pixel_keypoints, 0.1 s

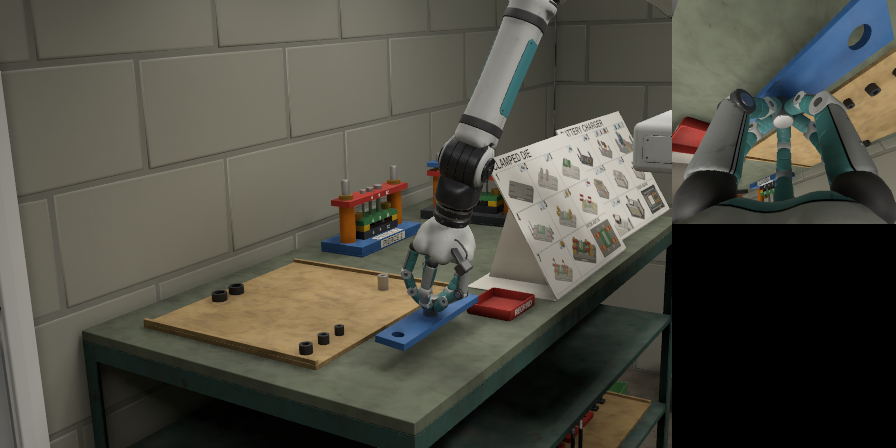R 159 126 1429, -17 88 43, -70 -42 58, 18, tips 0 -19 145, 15 -6 144, 10 12 145, -10 14 145, -17 -7 145. Base. Camera 544, -4 -97 -23

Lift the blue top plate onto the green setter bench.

R610534501600632504588622498t500522486i473510479m480479479r517475478l530509477 B500500500
